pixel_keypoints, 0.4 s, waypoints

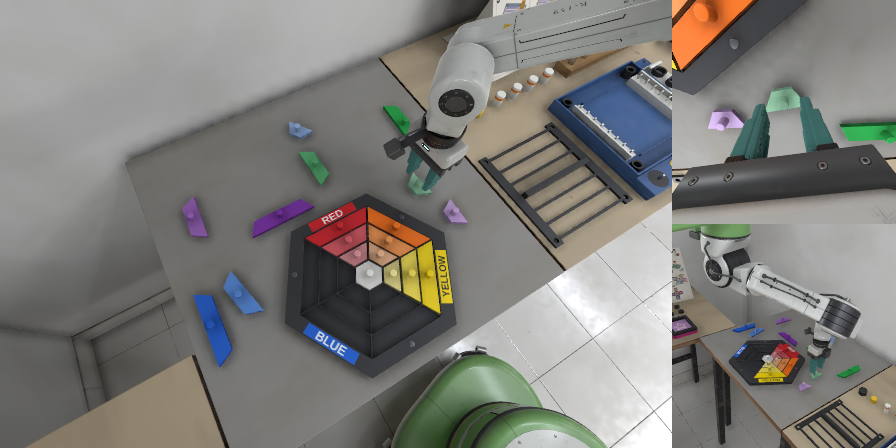R 170 -97 652, 0 41 91, -58 -74 33, 38. Base. Head -45 66. Camera 607, 0 -41 -91

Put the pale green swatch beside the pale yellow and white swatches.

R597382544585442547578432527 B500500500
